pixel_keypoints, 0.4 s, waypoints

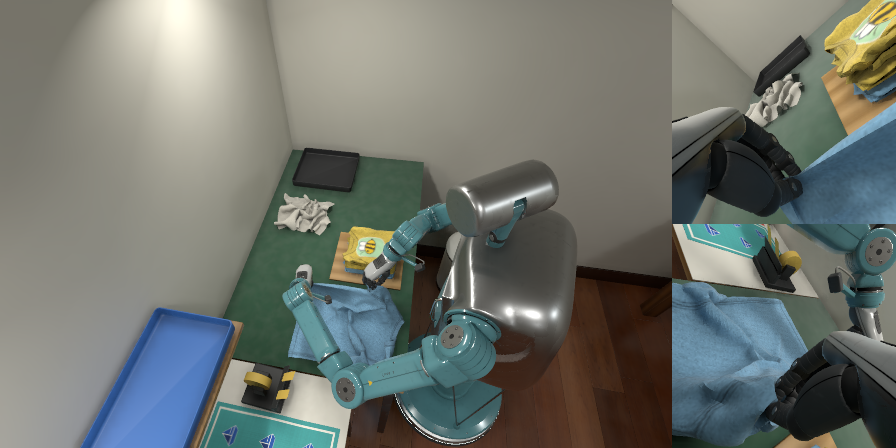R 134 197 1205, 9 61 79, -94 32 -14, 0, tips 15 42 122, 21 55 125, 4 52 123. L -95 205 1278, 3 46 89, 8 88 -46, 0, tips 16 -41 123, 22 -54 125, 4 -55 124. Base. Camera 1195, -5 -62 -78

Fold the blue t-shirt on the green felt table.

R537580478542603482536608481t502514494i499488495m500498499 L467582488471599493470591492t501485494i498510496m500502499 B500500500
